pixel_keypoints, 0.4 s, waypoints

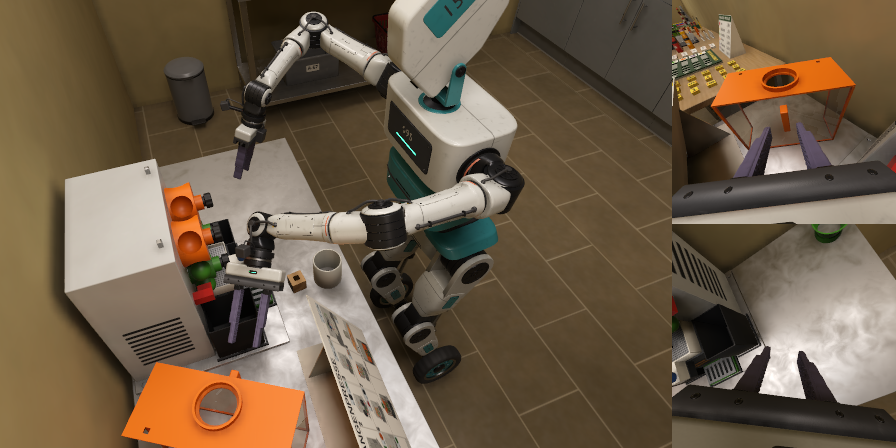R -294 -168 1440, -29 76 59, 23 -54 81, 50. L -205 260 1038, -15 98 -10, -98 -14 13, 46. Base. Camera 1190, 0 -66 -75

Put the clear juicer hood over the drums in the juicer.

R413369500 L409647491386723491414732491 B500500500
